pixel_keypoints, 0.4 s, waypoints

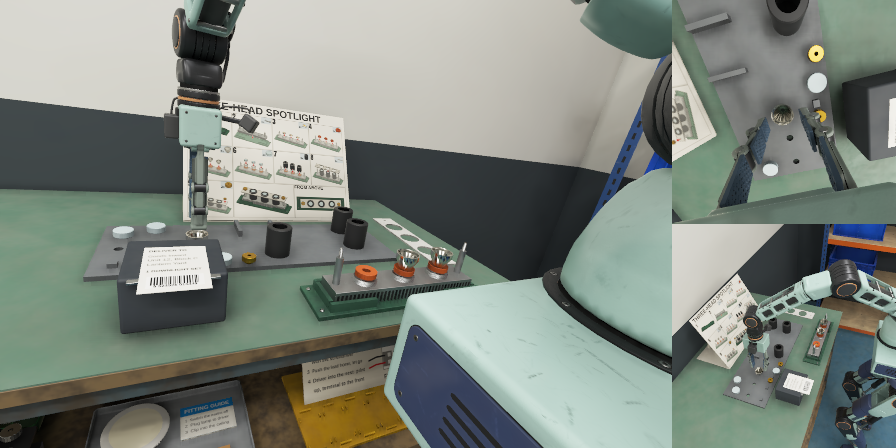R -249 -22 596, -15 93 33, 43 36 -83, 50. Base. Camera 291, 15 -93 -33

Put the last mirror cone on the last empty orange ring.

R363408524360494521363516523 B500500500
